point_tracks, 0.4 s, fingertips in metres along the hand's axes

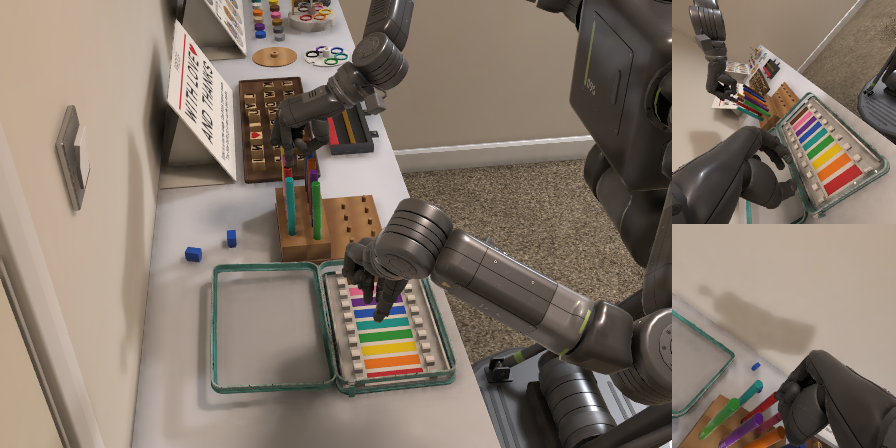R -76 -108 1260, -25 79 56, -96 -12 -25, 0, tips 21 44 80, 17 48 124, 6 44 75, -10 40 67, -22 39 60. L 57 111 1037, -17 80 58, 12 60 -79, 20, tips 15 -29 125, 24 -64 125, 6 -64 125, -10 -41 66, -21 -39 60. Base. Camera 851, -1 -80 -61
0: (306.0, 95.9, 1.193)
1: (295.6, 159.9, 1.263)
2: (284.0, 158.2, 1.258)
3 thumb: (0.021, 0.044, 0.080)
4 index: (0.017, 0.048, 0.124)
5 middle: (0.006, 0.044, 0.075)
6 ring: (-0.010, 0.040, 0.067)
7 little: (-0.022, 0.039, 0.060)
10: (394.4, 234.4, 0.967)
11: (378.5, 312.7, 1.021)
12: (373.7, 293.2, 1.052)
13 thumb: (0.015, -0.029, 0.125)
14 index: (0.024, -0.064, 0.125)
15 middle: (0.006, -0.064, 0.125)
16 ring: (-0.010, -0.041, 0.066)
17 little: (-0.021, -0.039, 0.060)
base: (0.000, 0.000, 0.000)

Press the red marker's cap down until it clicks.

0: (307.3, 107.2, 1.205)
1: (296.9, 170.0, 1.274)
2: (285.5, 168.3, 1.269)
3 thumb: (0.021, 0.045, 0.080)
4 index: (0.017, 0.048, 0.125)
5 middle: (0.006, 0.044, 0.074)
10: (395.3, 234.8, 0.967)
11: (379.3, 313.0, 1.021)
12: (374.5, 293.6, 1.052)
15 middle: (0.006, -0.063, 0.125)
16 ring: (-0.010, -0.040, 0.066)
17 little: (-0.021, -0.039, 0.059)
